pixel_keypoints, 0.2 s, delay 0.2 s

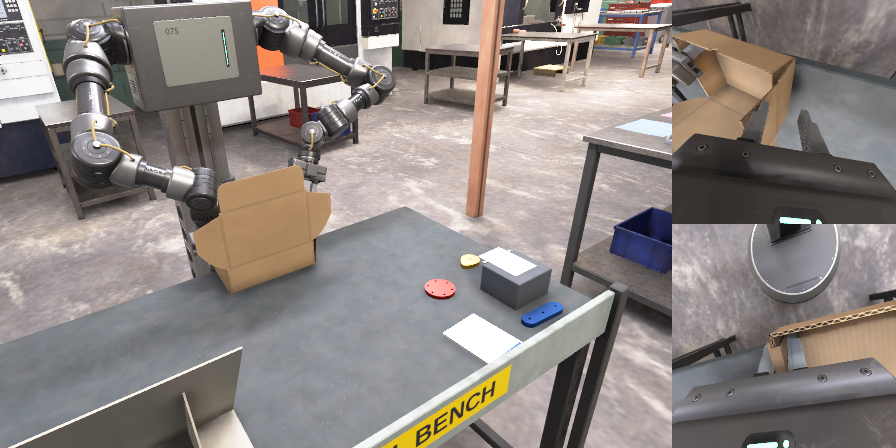R -347 113 1285, -8 74 67, 88 -26 40, 10. L -101 -65 1356, -13 99 -9, 88 16 44, 41. Base. Camera 680, -5 -89 -45

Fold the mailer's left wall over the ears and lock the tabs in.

R374517504374561507381558504 L462413473465475488444469481 B500500500
